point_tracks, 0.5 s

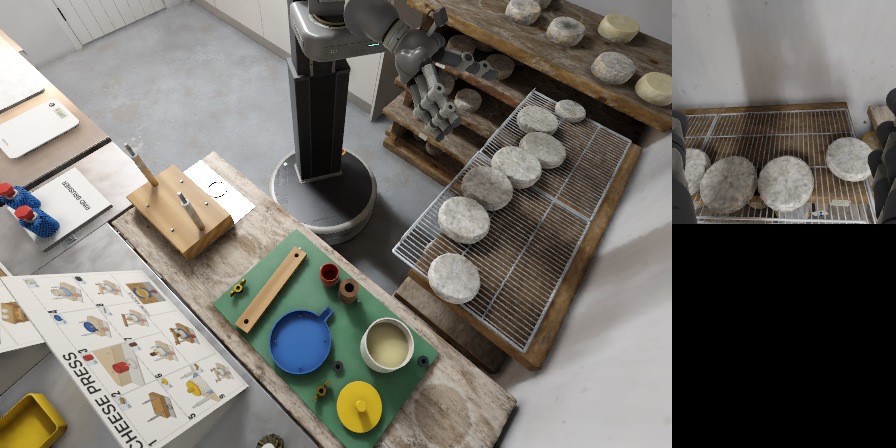R 269 -262 683, 75 66 2, -62 72 -31, 152, tips 0 -92 176, 30 90 178, 0 90 178, -30 90 178. Base. Camera 856, 5 -48 -88
0: (421.8, 58.0, 0.681)
1: (485.1, 72.9, 0.709)
2: (443.4, 122.6, 0.656)
3: (0.000, -0.092, 0.176)
4: (0.030, 0.090, 0.178)
5: (0.000, 0.090, 0.178)
6: (-0.030, 0.090, 0.178)
base: (0.000, 0.000, 0.000)

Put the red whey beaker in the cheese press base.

0: (422.7, 59.7, 0.680)
1: (485.9, 74.4, 0.709)
2: (444.2, 124.4, 0.656)
base: (0.120, 0.000, -0.001)
